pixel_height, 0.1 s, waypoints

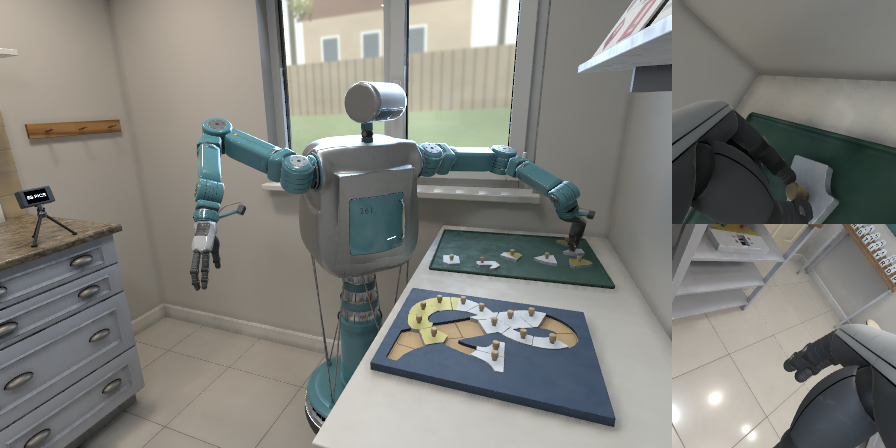R -348 405 955, -2 100 5, -6 5 -100, 96, tips 15 -12 123, 21 106 124, 4 106 125. L 800 490 1281, 0 100 1, -77 1 -64, 8, tips 15 -30 124, 15 -63 126, 6 -43 74. Base. Camera 527, -1 28 96, 100 4 0

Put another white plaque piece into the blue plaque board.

R209273122499500500500 L573245034499501500492t500495500i501508500m500500500 B500500500
